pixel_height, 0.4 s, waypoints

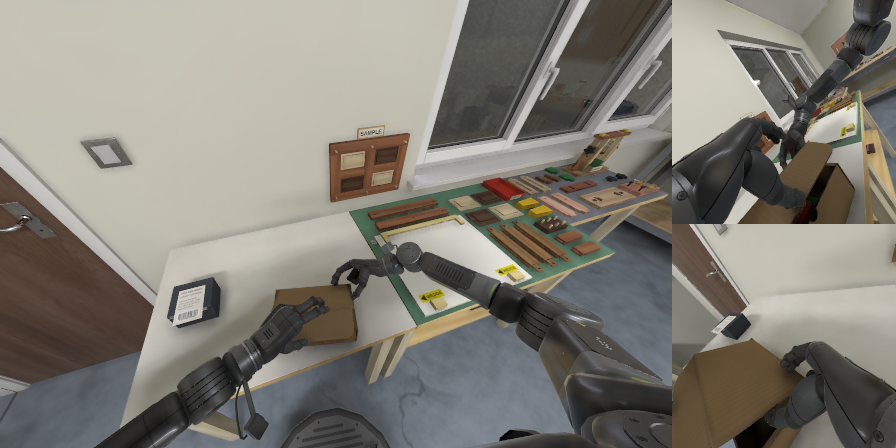R 22 601 372, -61 55 -56, -58 16 80, 65, tips 14 6 125, 23 86 125, 7 85 125, -10 40 66, -21 39 60. L -55 525 230, 51 73 46, -48 68 -55, 81, tips 15 1 125, 24 -95 126, 7 -96 125, -10 -41 66, -22 -39 59. Base. Camera 709, 0 67 74, 100 0 0

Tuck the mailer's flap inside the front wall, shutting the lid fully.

R342291097496500497484t505512500i500500500m493501502r500500500l500500500 L311323183500500500501t499501499i500500499m500500500r500500499l500500500 B500500500
